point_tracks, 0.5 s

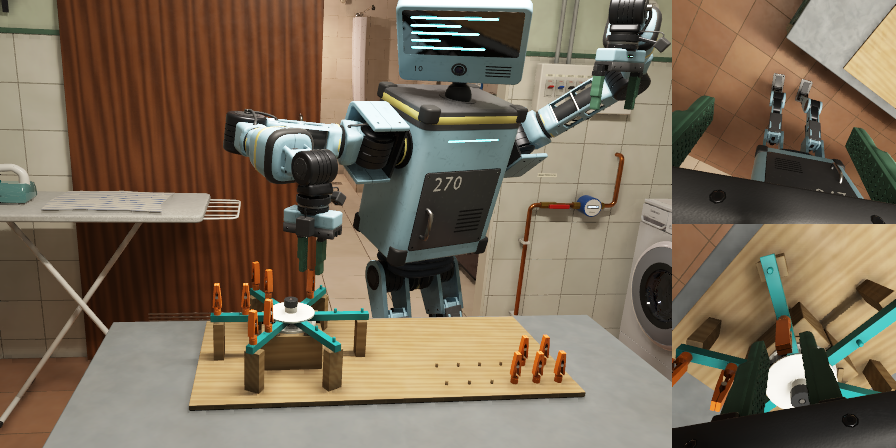R -51 88 1196, -4 96 27, 91 15 -38, 27. L 636 -275 1330, -4 96 27, -88 9 -47, 110. Base. Camera 1445, 4 -96 -27
0: (312.2, 209.6, 1.164)
1: (300.2, 263.8, 1.205)
2: (320.5, 267.7, 1.188)
10: (620.8, 48.9, 1.298)
11: (592.8, 103.2, 1.300)
12: (629.8, 103.4, 1.360)
base: (0.000, 0.000, 0.000)

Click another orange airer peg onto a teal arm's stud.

0: (334.2, 204.2, 1.143)
1: (321.9, 259.2, 1.187)
2: (341.6, 263.9, 1.165)
10: (620.8, 48.9, 1.298)
11: (592.8, 103.3, 1.300)
12: (629.8, 103.4, 1.360)
